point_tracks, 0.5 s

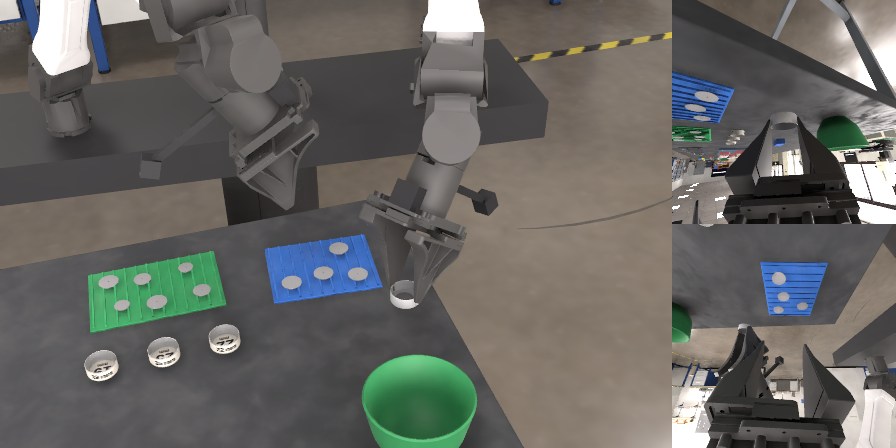R -62 -43 958, 61 57 55, -11 -63 77, 52. L 83 73 951, -38 92 8, 76 36 -55, 34. Camera 675, -4 -80 -59
0: (210.4, 119.9, 0.891)
1: (283.5, 204.9, 0.930)
2: (279.6, 168.2, 0.985)
10: (447.3, 190.2, 0.942)
11: (425.9, 295.8, 0.936)
12: (388.3, 277.1, 0.966)

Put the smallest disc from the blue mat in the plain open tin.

0: (207.5, 106.2, 0.890)
1: (263.1, 203.6, 0.930)
2: (265.2, 166.8, 0.986)
10: (449.9, 215.7, 0.956)
11: (433.8, 320.7, 0.949)
12: (395.6, 304.0, 0.975)
